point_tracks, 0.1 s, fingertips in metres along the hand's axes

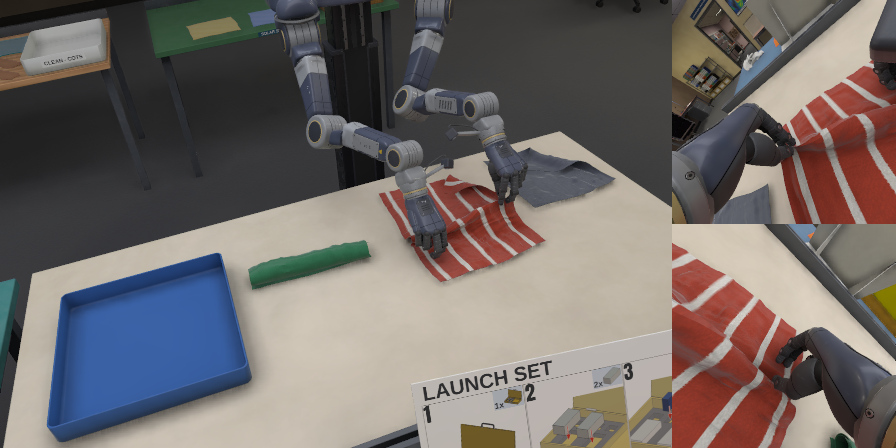R 236 58 1376, 10 78 61, 35 55 -76, 19, tips 15 29 124, 24 63 125, 6 64 125, -10 40 65, -22 39 58. L 417 -63 1401, 16 87 46, -33 -40 86, 0, tips 15 -39 125, 25 -49 125, 6 -51 125, -10 -43 56, -22 -42 51. Base. Camera 916, -10 -79 -60
0: (431.9, 207.6, 1.302)
1: (427.7, 242.2, 1.391)
2: (435.5, 251.6, 1.361)
3 thumb: (0.015, 0.029, 0.124)
4 index: (0.024, 0.063, 0.125)
5 middle: (0.006, 0.064, 0.125)
6 ring: (-0.010, 0.040, 0.065)
7 little: (-0.022, 0.039, 0.058)
10: (501.6, 152.7, 1.345)
11: (500.3, 196.1, 1.409)
12: (505.0, 199.0, 1.392)
13 thumb: (0.015, -0.039, 0.125)
14 index: (0.025, -0.049, 0.125)
15 middle: (0.006, -0.051, 0.125)
16 ring: (-0.010, -0.043, 0.056)
17 little: (-0.022, -0.042, 0.051)
base: (0.000, 0.000, 0.000)

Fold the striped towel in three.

0: (434.4, 212.9, 1.290)
1: (429.5, 247.3, 1.379)
2: (437.7, 257.2, 1.348)
4 index: (0.024, 0.064, 0.126)
5 middle: (0.007, 0.064, 0.126)
6 ring: (-0.010, 0.040, 0.066)
7 little: (-0.021, 0.039, 0.059)
10: (504.5, 158.1, 1.338)
11: (502.1, 200.6, 1.406)
12: (506.8, 203.8, 1.389)
13 thumb: (0.017, -0.058, 0.119)
14 index: (0.022, -0.041, 0.122)
15 middle: (0.006, -0.044, 0.122)
17 little: (-0.021, -0.042, 0.051)
